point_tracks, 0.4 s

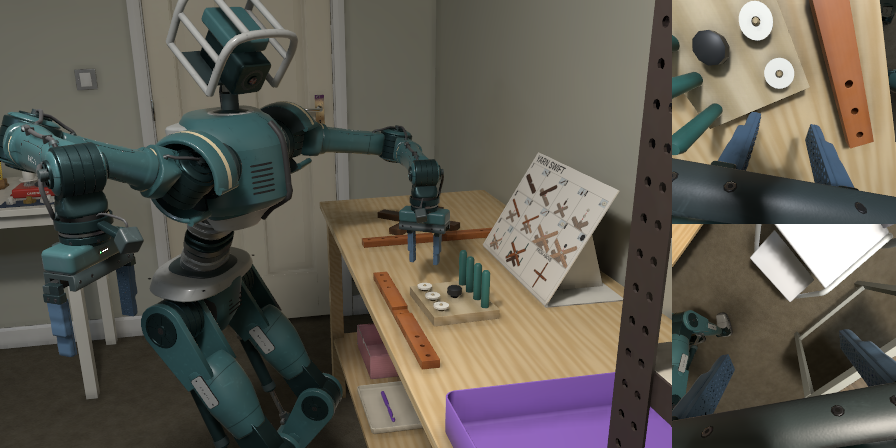R -309 133 877, 3 95 30, -36 30 -89, 110. L 212 81 1602, 4 95 30, -90 -10 42, 48. Base. Camera 659, -3 -95 -31
0: (85.6, 237.7, 0.840)
1: (130.1, 304.3, 0.935)
2: (63.3, 347.1, 0.819)
10: (423.5, 208.9, 1.565)
11: (409.9, 255.2, 1.616)
12: (437.2, 258.6, 1.588)
base: (0.000, 0.000, 0.000)

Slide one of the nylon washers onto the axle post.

0: (85.5, 237.8, 0.840)
1: (130.0, 304.3, 0.934)
2: (63.2, 347.2, 0.819)
10: (424.0, 226.6, 1.530)
11: (410.4, 273.0, 1.583)
12: (437.6, 277.6, 1.550)
